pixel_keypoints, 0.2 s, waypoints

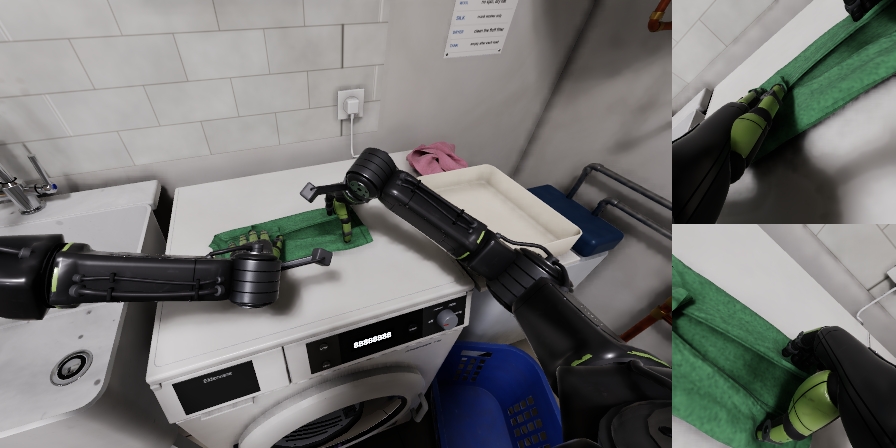R 7 -2 675, 0 74 68, -35 -64 69, 83, tips 15 -2 124, 21 96 125, 4 95 125, -12 96 122, -28 96 107. L -139 110 602, -5 61 79, 34 75 -57, 30, tips 55 -104 75, 27 -144 97, 4 -154 102, -18 -145 98, -40 -123 85. Base. Head -18 42. Camera 1318, 0 -74 -67

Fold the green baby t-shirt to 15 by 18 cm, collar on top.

R502436504511523500495478508t501497499i500503499m500505500r500501500l500502500 L423531496435595496430564496t500500500i500500500m500500500r500500500 B500500500
